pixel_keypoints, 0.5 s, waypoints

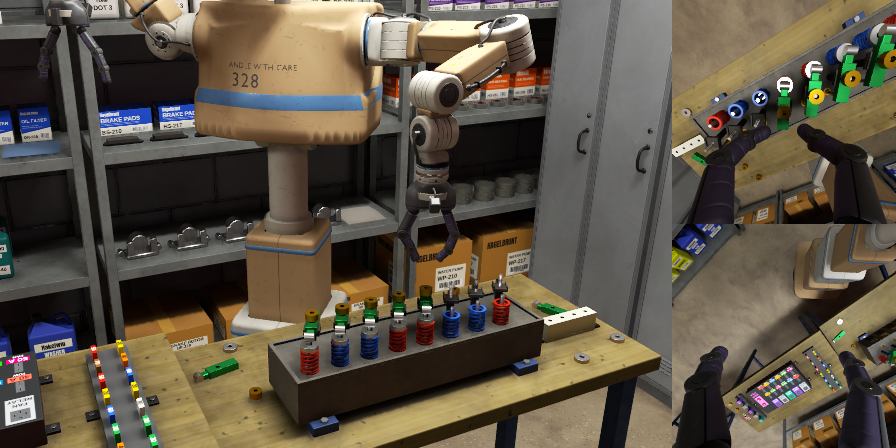R -539 -308 1427, 0 93 36, 97 9 -23, 126, tips 0 -74 146, 0 74 147. L 174 57 1312, 0 94 35, -100 0 0, 30, tips 0 24 146, 0 -23 146. Base. Camera 1582, 0 -93 -35

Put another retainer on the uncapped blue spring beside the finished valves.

R232186500 L593451498578540499602540499i500500500 B500500500
